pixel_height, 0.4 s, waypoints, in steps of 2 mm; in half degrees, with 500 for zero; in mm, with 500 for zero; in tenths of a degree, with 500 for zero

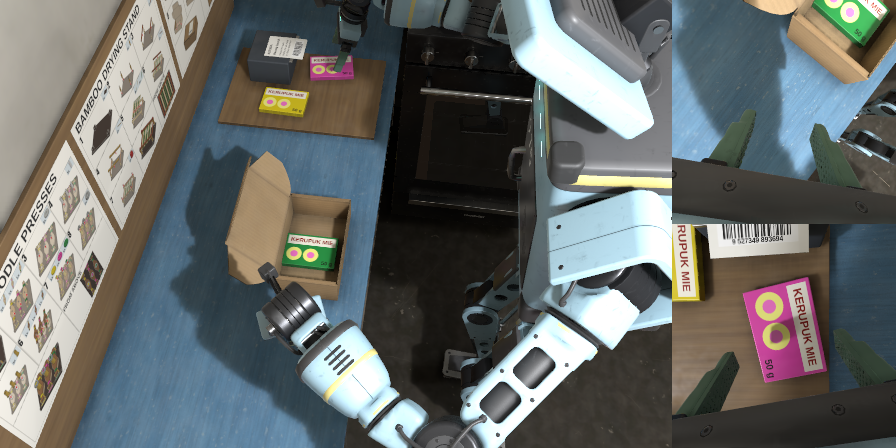R -12 1178 1332, -30 95 -1, -3 0 100, 98. L -97 1112 529, -8 93 35, 96 -3 28, 56. Base. Camera 2048, -1 83 56, 100 1 0

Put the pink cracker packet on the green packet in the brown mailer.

R331064412501500500500 L291322468 B500501500
